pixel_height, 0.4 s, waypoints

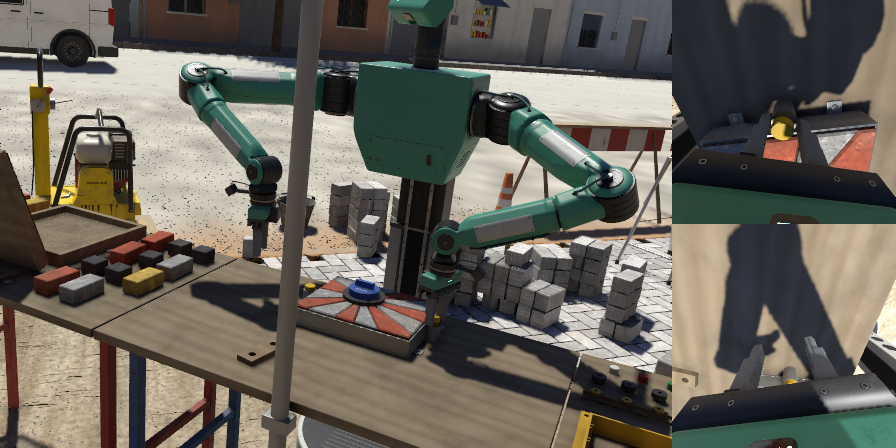R -144 611 1693, 1 100 0, 15 0 99, 53. L 306 687 1510, 0 100 0, -69 0 -72, 36. Base. Camera 748, 3 30 95, 100 -9 0

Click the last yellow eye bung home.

R249244140500500501557 L435312077 B500500500
